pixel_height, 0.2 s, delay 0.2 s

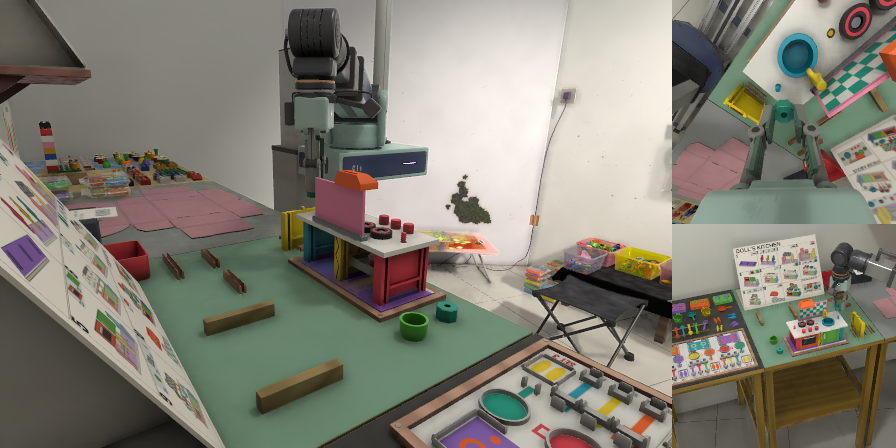R -34 123 677, 0 100 0, -15 0 -99, 24. Camera 269, 0 28 96, 100 -1 0

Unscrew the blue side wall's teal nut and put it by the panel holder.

R262204109500538499494
